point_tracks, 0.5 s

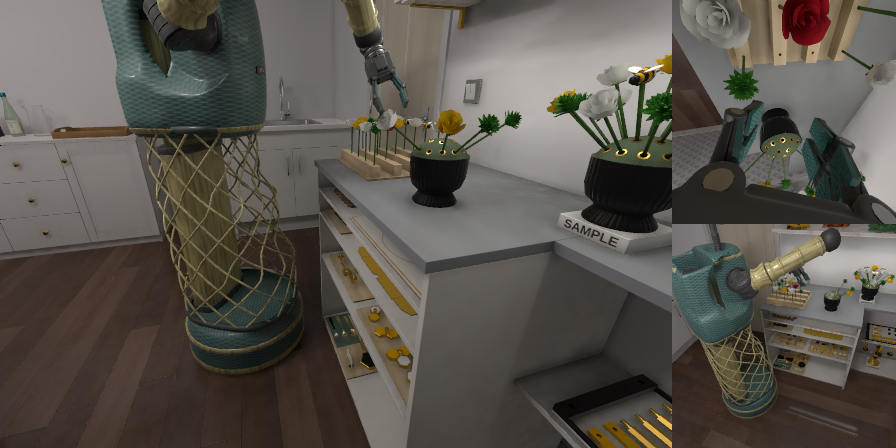R 172 -361 916, 33 94 -3, 94 -33 -11, 62. Base. Camera 1146, -1 -92 -40
0: (378.5, 66.9, 0.920)
1: (378.8, 108.8, 0.921)
2: (404.8, 98.6, 0.912)
base: (0.000, 0.000, 0.000)

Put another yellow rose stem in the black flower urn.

0: (388.1, 73.3, 1.041)
1: (385.2, 107.2, 1.020)
2: (408.3, 103.2, 1.030)
